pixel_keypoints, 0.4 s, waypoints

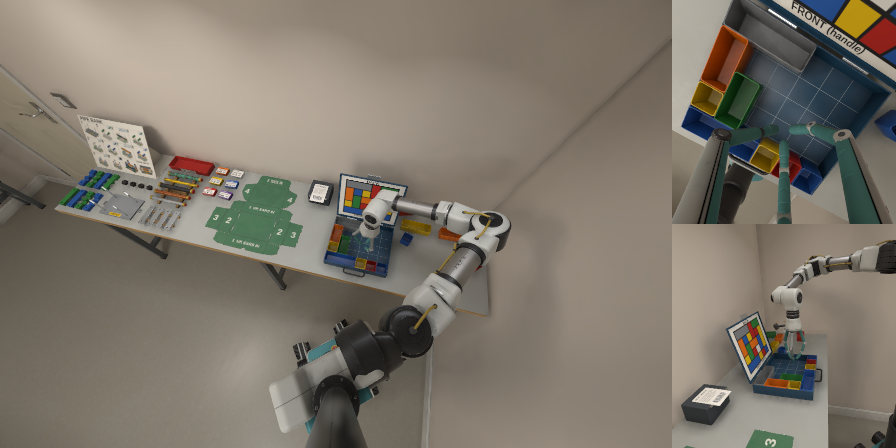R 136 97 1145, -3 48 88, 97 23 -9, 18, tips 0 -15 200, 13 8 199, -13 8 199. Base. Head -25 60. Camera 1987, 0 -49 -87

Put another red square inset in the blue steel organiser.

R571521485560536487567538486t500500500i501501501m500501500 B500500500
